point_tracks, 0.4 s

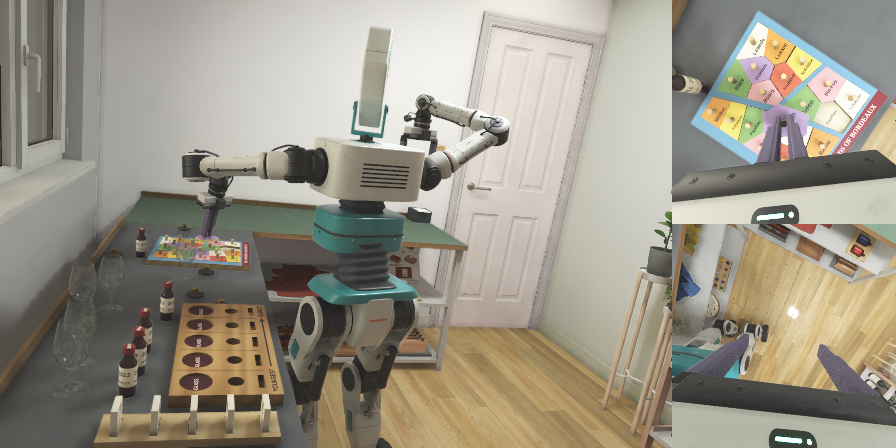R 310 -213 1995, -13 97 22, 87 1 49, 128. L -495 34 1934, -31 88 35, 61 -9 78, 11. Base. Camera 614, 13 -97 -22
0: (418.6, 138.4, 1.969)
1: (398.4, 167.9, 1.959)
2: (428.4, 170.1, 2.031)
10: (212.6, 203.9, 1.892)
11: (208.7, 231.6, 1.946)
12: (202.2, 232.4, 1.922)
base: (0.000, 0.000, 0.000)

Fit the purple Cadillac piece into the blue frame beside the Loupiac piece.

0: (418.7, 138.5, 1.968)
1: (398.4, 167.9, 1.959)
2: (428.4, 170.1, 2.031)
10: (230.2, 207.3, 1.956)
11: (227.2, 234.2, 2.010)
12: (222.5, 234.3, 1.998)
